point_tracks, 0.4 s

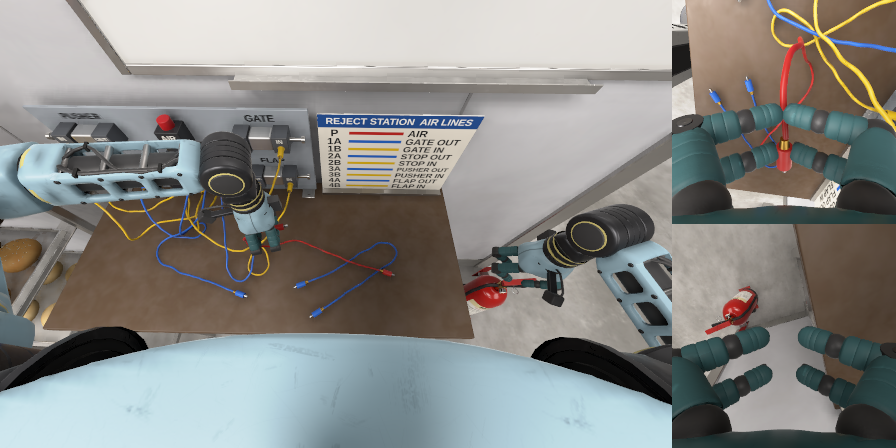R 391 113 557, 0 47 88, -95 -28 14, 20, tips 19 -18 109, 19 18 109, -19 18 109, -19 -18 109. L -146 21 542, 2 46 89, -23 -86 46, 0, tips 19 7 108, 19 -8 107, -19 -11 107, -19 12 107. Base. Head 1 62. Camera 676, 0 -47 -88
0: (552.5, 254.5, 0.451)
1: (520.3, 276.6, 0.554)
2: (501.6, 271.2, 0.560)
3: (0.019, -0.018, 0.109)
4: (0.019, 0.018, 0.109)
5: (-0.019, 0.018, 0.109)
6: (-0.019, -0.018, 0.109)
10: (249.6, 203.2, 0.435)
11: (267.2, 228.8, 0.546)
12: (268.2, 236.9, 0.537)
13: (0.019, 0.007, 0.108)
14: (0.019, -0.008, 0.107)
15: (-0.019, -0.011, 0.107)
16: (-0.019, 0.012, 0.107)
base: (0.000, 0.000, 0.000)
head: (0.022, 1.079)

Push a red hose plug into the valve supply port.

0: (552.1, 254.3, 0.451)
1: (520.4, 276.6, 0.554)
2: (501.3, 271.1, 0.560)
10: (185.1, 184.9, 0.458)
11: (211.3, 214.0, 0.568)
12: (216.5, 219.2, 0.561)
13: (0.019, -0.004, 0.099)
14: (0.019, 0.008, 0.093)
15: (-0.019, 0.005, 0.094)
16: (-0.019, -0.005, 0.093)
